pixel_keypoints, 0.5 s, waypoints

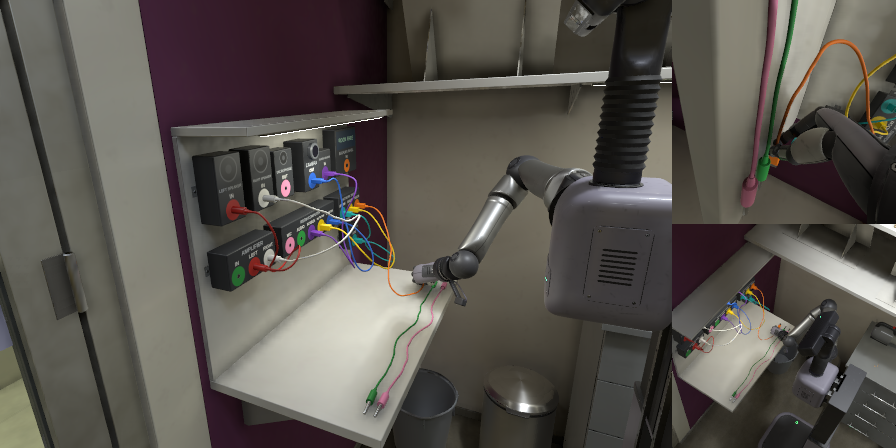R 256 173 1176, 20 36 91, -97 -3 23, 0, tips 12 33 105, 13 47 106, 5 37 58, -8 34 51. Base. Camera 534, -4 -95 -30

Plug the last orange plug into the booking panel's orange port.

R586560494592577493582576495t501508497i502490497m500500499r500501498
